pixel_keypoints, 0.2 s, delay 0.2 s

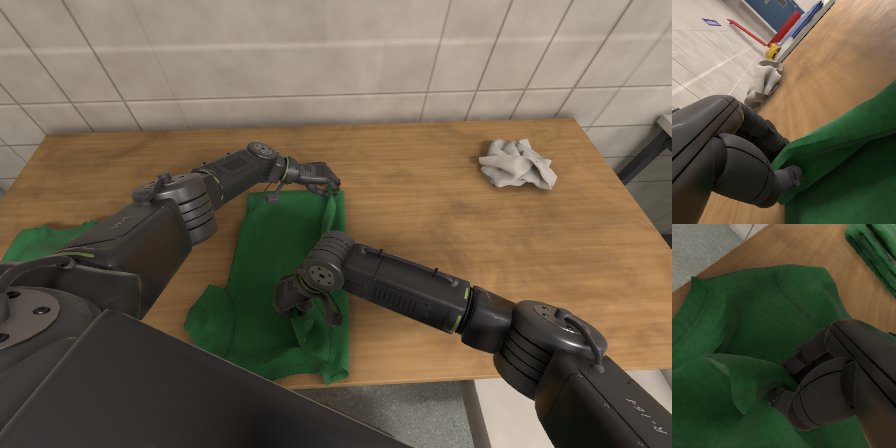R -71 174 640, 17 56 81, -98 12 13, 0, tips 14 39 102, 16 51 105, 4 49 105, -11 45 102, -24 46 92. L -16 -77 832, 39 44 81, -92 27 29, 0, tips 14 -37 102, 17 -50 105, 4 -50 105, -11 -44 103, -23 -45 92. Base. Head 22 55. Camera 1475, 0 -57 -82

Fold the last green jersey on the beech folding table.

R443599519466632517457633517t503522488i500483492m500493497r500500500 L471417505490457503494454506t500491496i500509497m500504498r500500500l500500500 B500500500
